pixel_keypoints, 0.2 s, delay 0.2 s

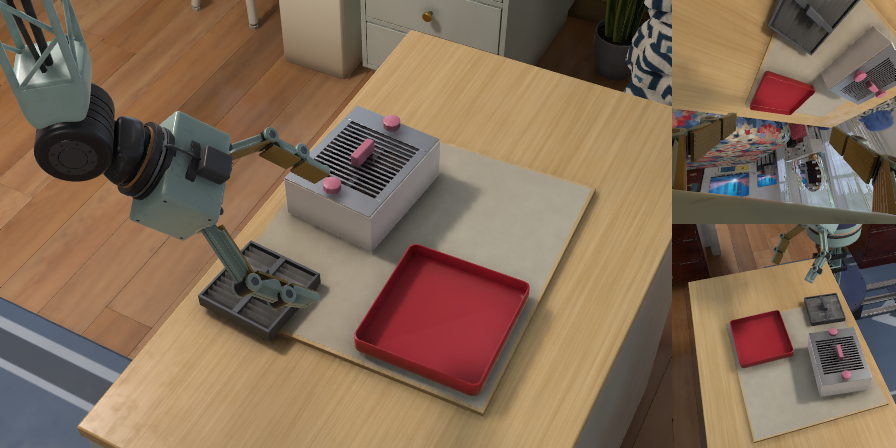R -26 15 1337, 78 35 52, 7 -87 48, 169. Camera 2001, -5 -69 -73

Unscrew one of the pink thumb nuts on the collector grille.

R406414532454564551510388495
